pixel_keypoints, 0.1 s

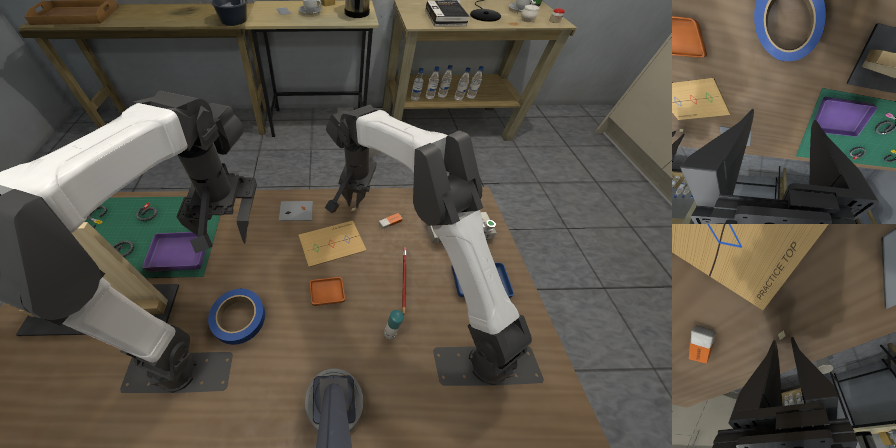R 48 -56 829, 9 46 88, -93 -27 24, 19. L -221 28 601, -1 59 81, -100 0 -1, 75. Camera 639, 0 -62 -79

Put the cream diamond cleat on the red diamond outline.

R514432509525475505509468508 L367460500
